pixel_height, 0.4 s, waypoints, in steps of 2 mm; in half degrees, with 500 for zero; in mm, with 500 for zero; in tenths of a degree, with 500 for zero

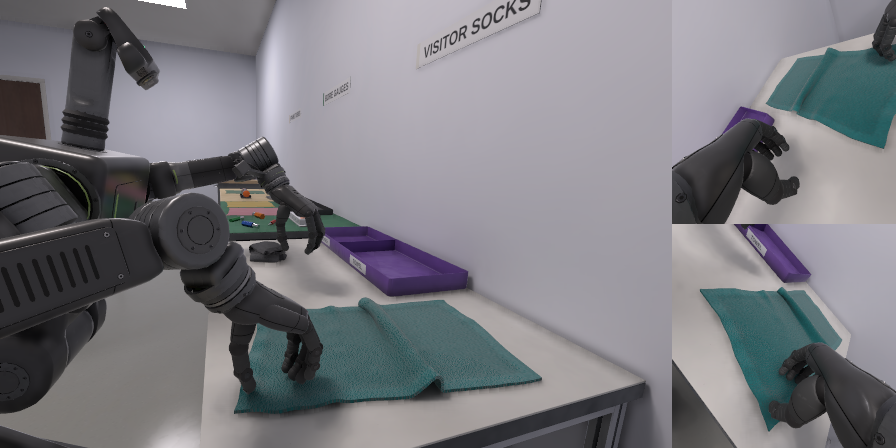R -73 264 378, 0 100 0, 78 0 63, 40, tips 15 19 124, 21 74 125, 4 74 125, -13 75 121, -28 77 109. L -79 185 716, 0 100 0, -96 0 28, 40, tips 15 -19 124, 21 -74 125, 4 -74 125, -12 -75 122, -28 -77 109. Base. Camera 1109, 1 18 98, 100 -4 0

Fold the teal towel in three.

R294347439500513500501t500500500i500501500m500500500r500500500l500500500 L309259454500488500501t500500500i500500500m500500500r500500500l500500500 B500500500
